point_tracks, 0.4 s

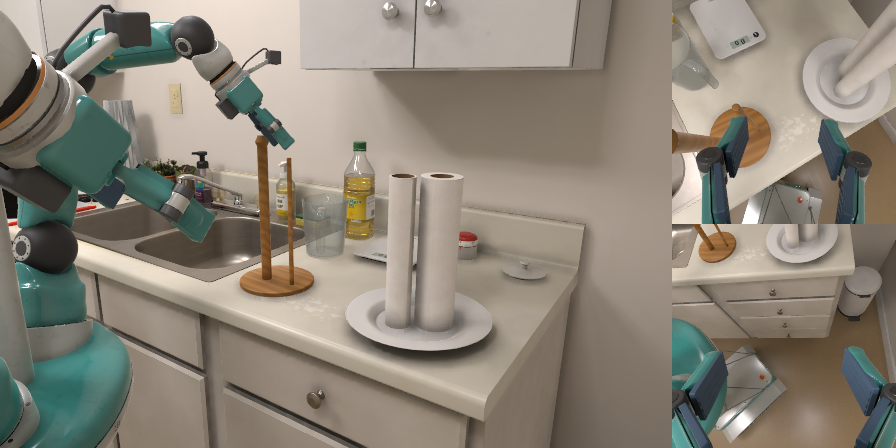R -152 -10 442, 32 44 84, 85 26 -46, 96. L -106 -160 982, 60 68 43, 39 22 -89, 63. Camera 449, 0 -96 -27
0: (48.4, 127.9, 0.341)
1: (113.6, 195.2, 0.469)
2: (207.7, 229.4, 0.416)
10: (236.6, 89.2, 0.931)
11: (285.9, 140.6, 0.945)
12: (273.3, 137.3, 1.019)

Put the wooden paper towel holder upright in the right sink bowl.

0: (48.9, 128.0, 0.342)
1: (114.0, 195.3, 0.469)
2: (208.1, 229.4, 0.416)
10: (220.3, 66.9, 0.977)
11: (258.1, 124.0, 0.997)
12: (244.5, 121.3, 1.065)
